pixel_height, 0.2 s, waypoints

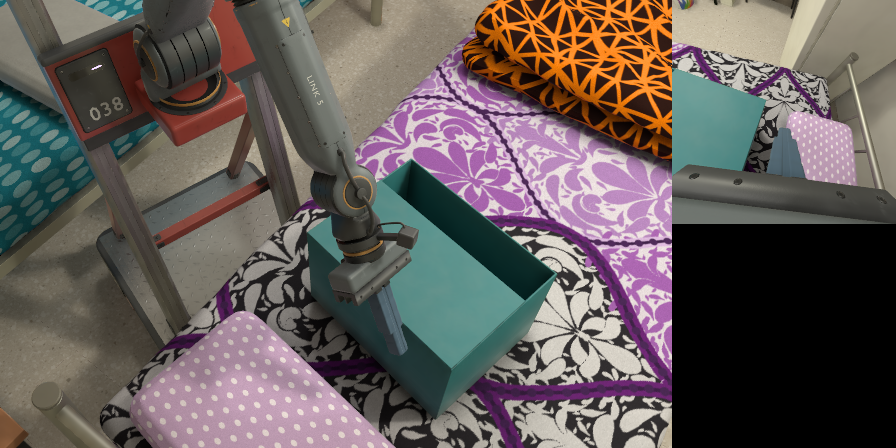R 91 975 464, 31 81 -50, -66 -20 -72, 0. Camera 1242, 0 81 58, 100 0 0

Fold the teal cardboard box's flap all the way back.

R424266299493533511501
